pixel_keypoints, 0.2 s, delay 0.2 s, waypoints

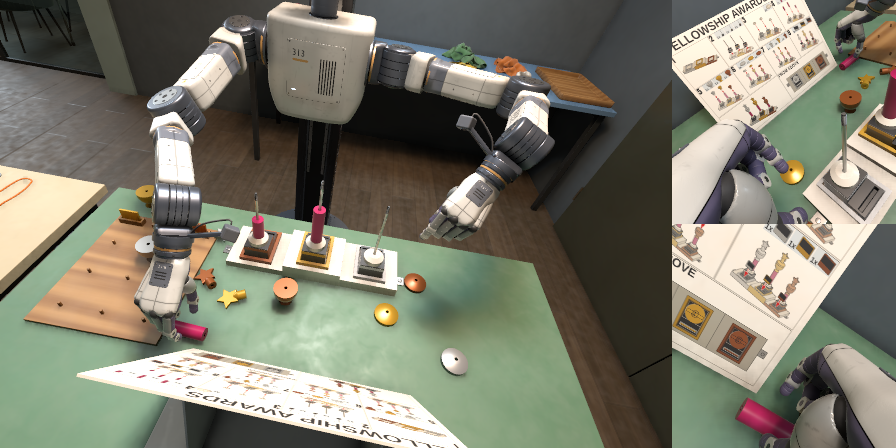R -283 182 611, -3 73 68, -20 67 -72, 26, tips 15 18 124, 15 76 126, 6 44 74, -10 40 66, -22 40 59. L 191 6 663, -39 51 77, 53 -56 64, 23, tips 15 -21 124, 15 -74 125, 6 -44 74, -10 -40 66, -21 -39 59. Base. Camera 1417, 12 -71 -69

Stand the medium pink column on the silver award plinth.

R334602547359642536348671545t500503500i500497500m500500501r500501500l500500499 L633452499597493502587514497t500500500i500500500m500500500r500499499l500500500 B500500500
